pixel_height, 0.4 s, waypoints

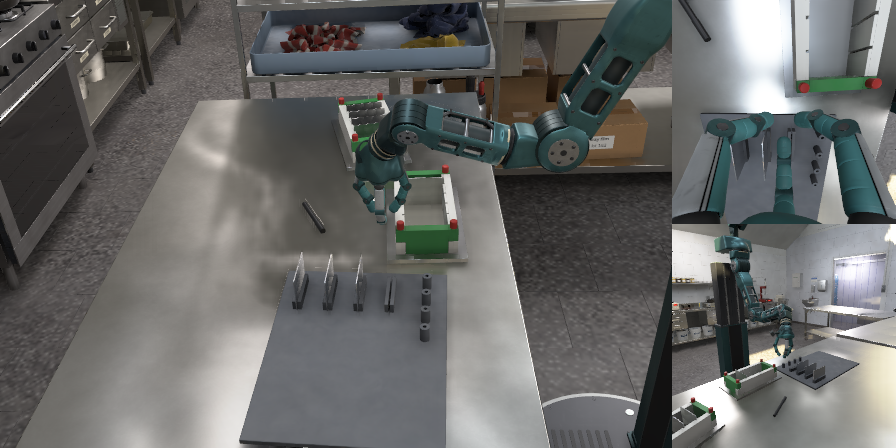R 41 809 1260, 3 99 13, 80 5 -59, 29, tips 0 -23 153, 20 11 152, -20 12 152. Base. Camera 953, -4 55 83, 100 6 0

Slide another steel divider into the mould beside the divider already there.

R358256109506443497501t500500500i500500500m500500500
